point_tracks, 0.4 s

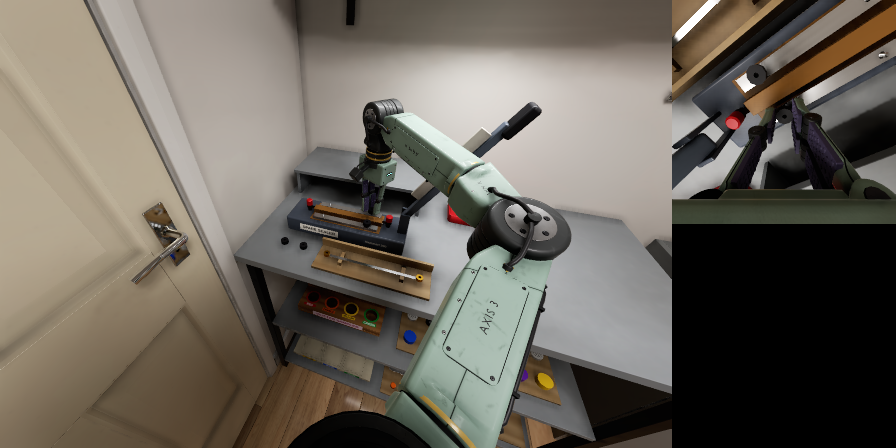R 105 -51 706, 0 77 64, -61 -51 61, 20. Base. Head 13 40. Camera 508, 0 -77 -64
0: (375.9, 167.1, 0.629)
1: (376.5, 208.6, 0.694)
2: (366.8, 202.2, 0.718)
base: (0.000, 0.000, 0.000)
head: (0.218, 0.697)

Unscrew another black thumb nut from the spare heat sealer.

0: (376.1, 166.1, 0.627)
1: (377.3, 204.5, 0.704)
2: (366.1, 204.4, 0.704)
